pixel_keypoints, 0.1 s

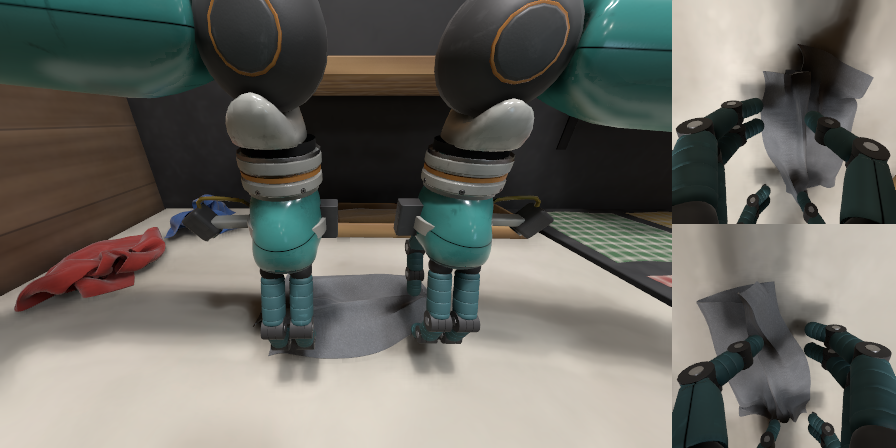R 100 94 261, 0 86 52, 0 52 -86, 40, tips 0 -29 145, 12 28 146, -12 28 147. L -40 95 253, 0 85 52, -1 -52 85, 40, tips 0 29 146, 12 -28 146, -12 -28 147. Base. Head 0 25. Camera 245, 0 -91 -42

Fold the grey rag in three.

R621508441580594496596670495t500500500i500501500m500501500 L448499426467592486459671481t500500500i500499500m500500500 B500500500
